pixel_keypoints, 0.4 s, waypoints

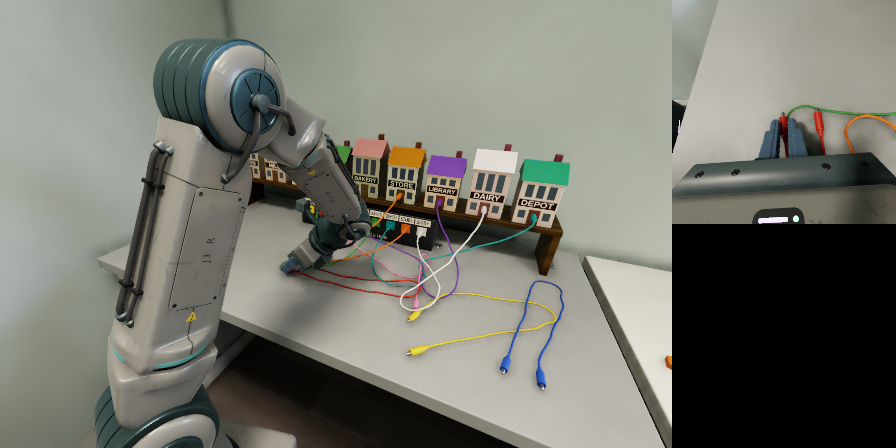R -114 101 725, -65 50 57, 43 -38 82, 10. Base. Camera 430, 1 -90 -43

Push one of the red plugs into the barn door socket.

R410490428382536440389530430 B500500500
